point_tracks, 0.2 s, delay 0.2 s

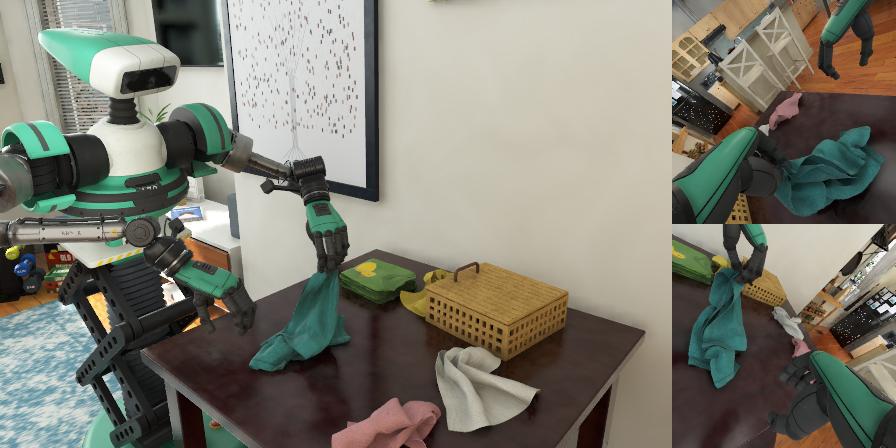R -195 181 944, 12 95 30, 99 -10 -6, 45, tips 15 17 124, 21 77 125, 4 77 125, -13 77 122, -28 80 109. L -31 89 1127, 6 97 24, -31 -21 93, 0, tips 6 -53 118, 18 -54 124, 3 -63 128, -13 -52 122, -28 -54 109. Camera 1352, -3 -95 -32
0: (214.0, 261.9, 0.908)
1: (208.5, 325.2, 0.946)
2: (244.2, 322.0, 0.942)
3: (0.015, 0.017, 0.124)
4: (0.021, 0.077, 0.125)
5: (0.004, 0.077, 0.125)
6: (-0.013, 0.077, 0.122)
7: (-0.028, 0.080, 0.109)
10: (316.8, 210.1, 1.099)
11: (319.3, 263.3, 1.137)
12: (321.9, 265.9, 1.118)
13: (0.006, -0.053, 0.118)
14: (0.018, -0.054, 0.124)
15: (0.003, -0.063, 0.128)
16: (-0.013, -0.052, 0.122)
17: (-0.028, -0.054, 0.109)

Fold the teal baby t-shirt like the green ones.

0: (214.0, 261.9, 0.908)
1: (208.5, 325.3, 0.946)
2: (244.1, 322.0, 0.942)
3: (0.015, 0.016, 0.124)
6: (-0.013, 0.078, 0.122)
10: (338.9, 210.0, 1.091)
11: (340.8, 263.6, 1.128)
12: (343.8, 266.2, 1.110)
13: (0.020, -0.075, 0.105)
14: (0.020, -0.037, 0.116)
15: (0.004, -0.046, 0.120)
